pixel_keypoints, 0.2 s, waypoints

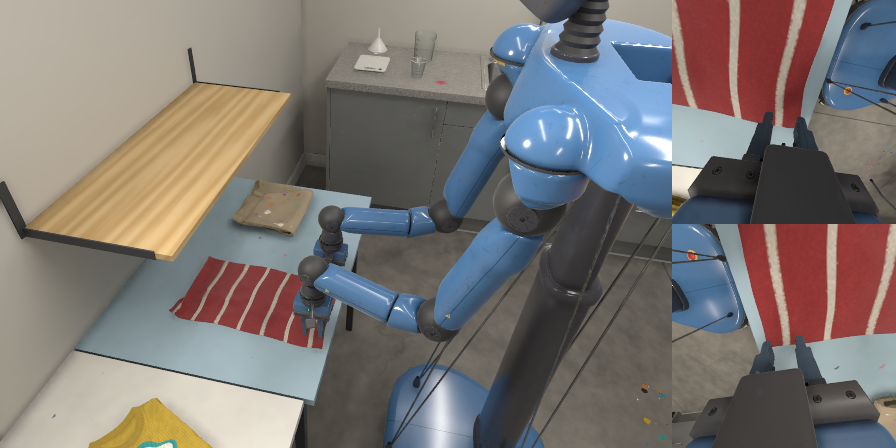R -18 160 1460, -3 78 62, -98 -15 15, 32. L -61 289 1298, -2 78 62, 98 15 -15, 32. Base. Camera 1851, 2 -78 -62

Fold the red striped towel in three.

R496541507502586508488583507 L479621508486668508471663507 B501500500
